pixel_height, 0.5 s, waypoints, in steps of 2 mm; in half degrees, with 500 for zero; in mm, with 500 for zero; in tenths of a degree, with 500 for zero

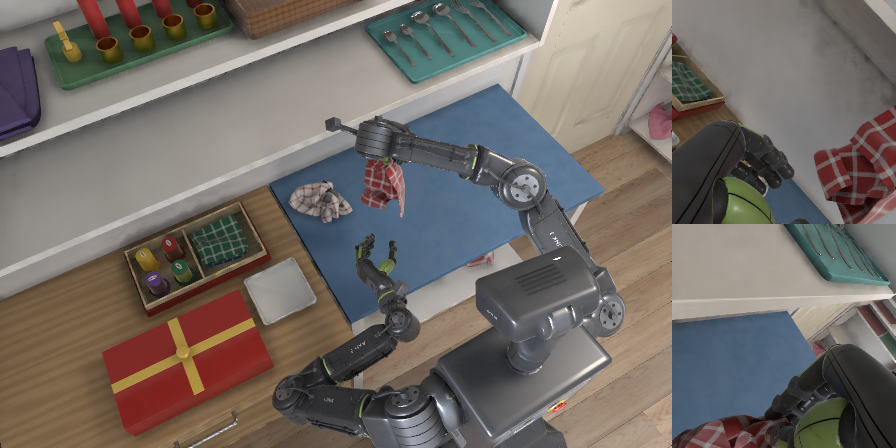R 85 990 817, 3 100 6, 47 -7 88, 0, tips 14 37 125, 22 50 126, 4 50 126, -13 47 122, -27 49 110. L 68 1164 693, 31 12 94, 95 -1 -32, 35, tips 15 -22 124, 21 -72 126, 4 -72 126, -13 -72 122, -27 -74 110. Base. Camera 2206, -3 84 54, 100 4 0

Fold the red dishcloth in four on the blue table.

R388156608t502516495i498491496m500497498r500500500l500500500 L386236519503498499492t500495499i500504499m500503499r500503500l500504500 B500500500
